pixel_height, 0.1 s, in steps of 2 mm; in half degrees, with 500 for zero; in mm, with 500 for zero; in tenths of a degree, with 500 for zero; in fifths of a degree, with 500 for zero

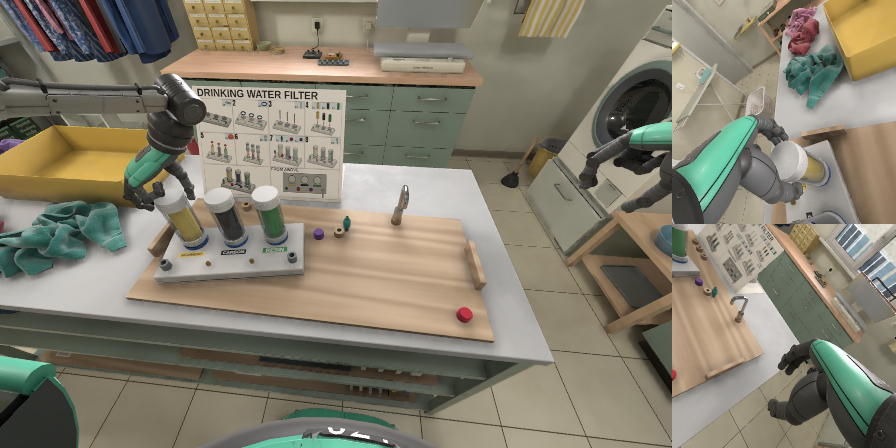R 428 262 309, 0 100 2, -39 -2 92, 44, tips 15 17 124, 24 76 125, 7 76 126, -10 40 66, -21 39 60. L -353 360 407, 0 100 1, 95 0 31, 64, tips 15 -7 124, 24 -86 125, 6 -86 125, -10 -40 64, -22 -39 57. Base. Head 7 45. Camera 1394, 0 73 68, 100 0 0

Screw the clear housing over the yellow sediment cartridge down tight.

R609191565500500500501t500499500m500500500r500500500l500499500 L169198517500456500500t500501500i500500500m500500500r500500500l500500502 B500500500
